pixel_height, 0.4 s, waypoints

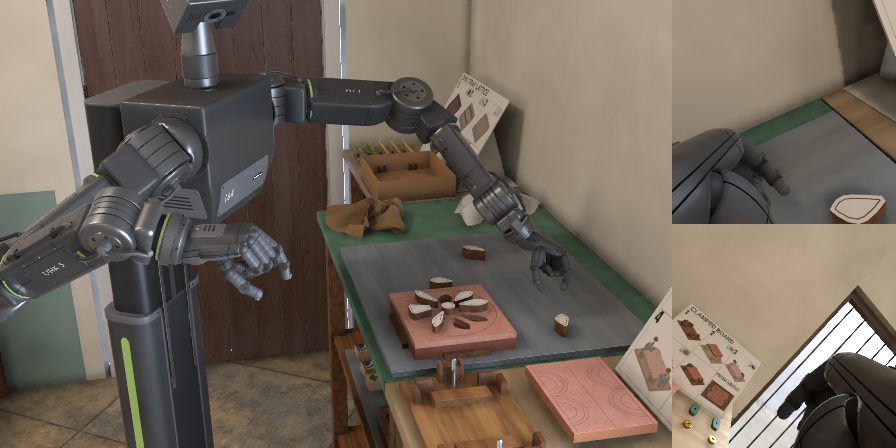R -97 443 908, 57 82 0, 82 -57 -1, 19, tips 12 17 104, 13 62 105, 5 36 62, -8 34 55, -18 33 50. L 410 727 1434, 7 92 -38, -98 0 -17, 20, tips 13 -17 104, 13 -62 105, 6 -36 62, -8 -34 55, -18 -33 50. Base. Camera 811, -1 38 93, 100 3 0

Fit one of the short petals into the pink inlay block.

R268281368500500500499t500500500i500500500m500500500l500500500 L554293073500500499503t500504500i500496500m500500500r500500500l500500500 B500500500
